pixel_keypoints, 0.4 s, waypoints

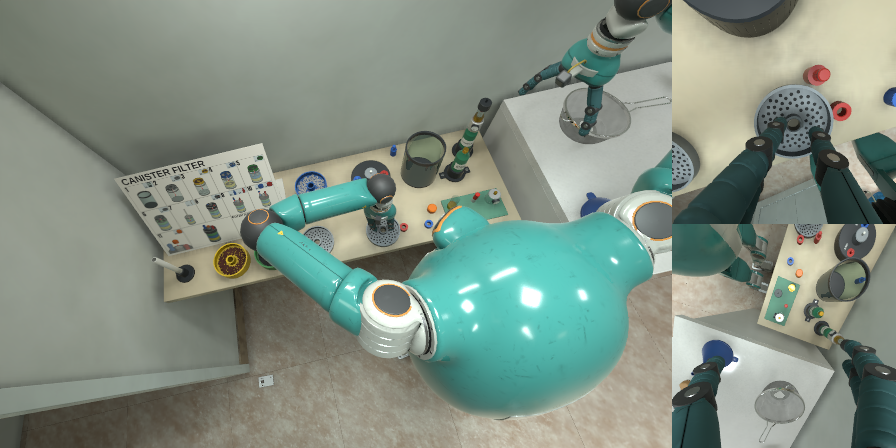R 463 -247 676, 7 37 93, -59 -73 34, 126, tips 0 -75 146, 12 74 147, -12 74 147. L 134 1 996, 10 37 92, 98 14 -16, 29, tips 0 38 157, 12 -5 155, -12 -11 156. Base. Camera 988, -8 -37 -93

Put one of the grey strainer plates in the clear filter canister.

L543480524551505520532501522t500506500i500495502m500500500
